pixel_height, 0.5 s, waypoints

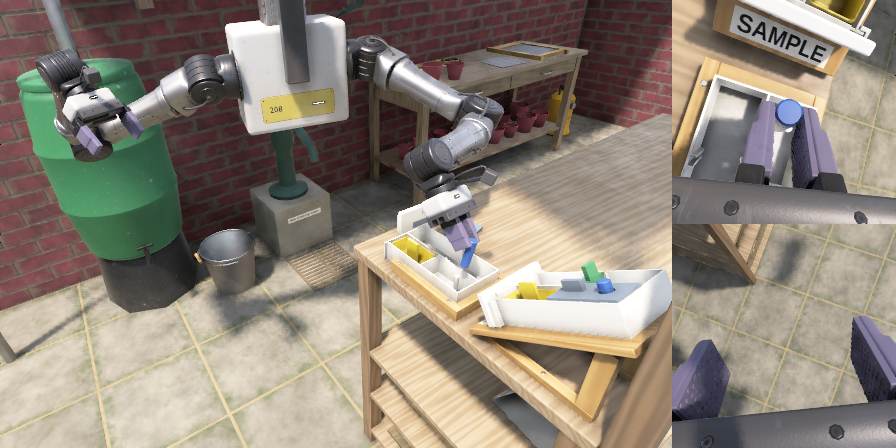R -491 317 873, 55 76 -34, -48 -4 -88, 94. L 226 496 685, 36 74 -56, -75 -13 -65, 17. Base. Camera 624, -3 54 84, 100 6 0

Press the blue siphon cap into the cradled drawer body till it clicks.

L454249114499516481484
